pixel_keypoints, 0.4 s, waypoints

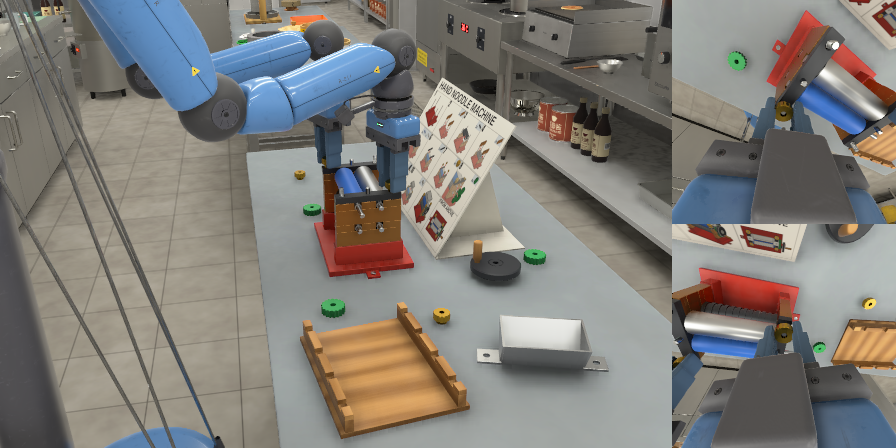R 99 -74 1187, 3 91 42, 50 35 -79, 26. L -13 -127 1314, 4 91 42, 51 34 -79, 25. Base. Camera 600, -4 -91 -42

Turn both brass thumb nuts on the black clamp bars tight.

R556336499558433491554438508 L488312499489404507493400492 B500500500
